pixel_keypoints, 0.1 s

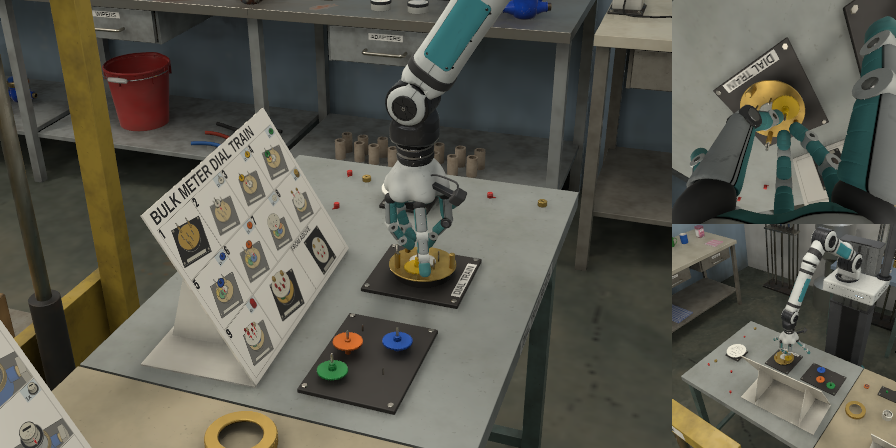R 138 25 1552, 8 86 50, -95 -9 29, 15, tips 0 -15 147, 109 -35 132, 9 12 147, -9 13 147, -109 -35 133. Base. Camera 852, -4 -88 -47

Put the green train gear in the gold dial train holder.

R579424499592522499569518500t500500500i503499497m500501500r500500500l497499497
